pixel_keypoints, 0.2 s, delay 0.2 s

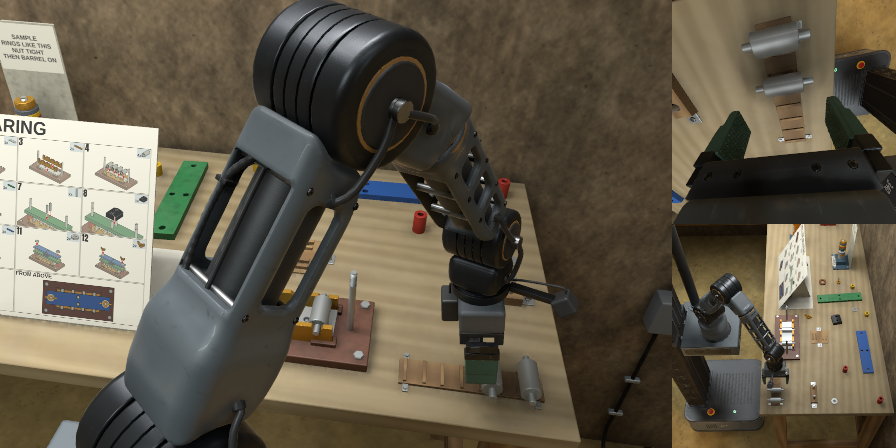R 191 161 793, 12 81 58, -14 59 -79, 94. Base. Camera 1522, 3 -80 -60

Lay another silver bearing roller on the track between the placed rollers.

R659592501655645501661742501 B500500500
